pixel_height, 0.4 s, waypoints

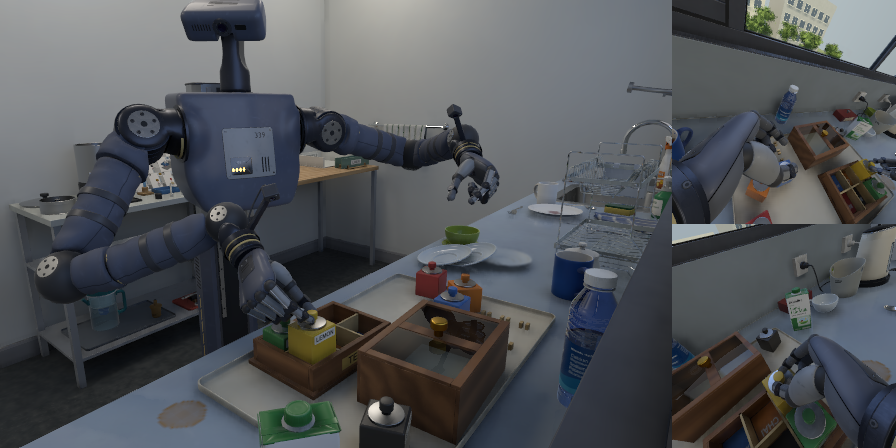R -44 318 649, 76 65 -7, -10 1 -100, 6, tips 15 32 124, 16 59 125, 6 45 63, -10 43 56, -22 42 51. L 259 185 912, -58 58 -58, -71 0 71, 18, tips 15 -24 125, 15 -70 126, 6 -43 74, -10 -40 66, -21 -39 60. Base. Camera 431, 0 26 97, 100 0 0

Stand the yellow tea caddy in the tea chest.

R306318104500500500494t501511497i502490496m500500500r500500500l500500500 L462196246500500500501t500500500i500500500m500500499r500500500l501500499 B500500500
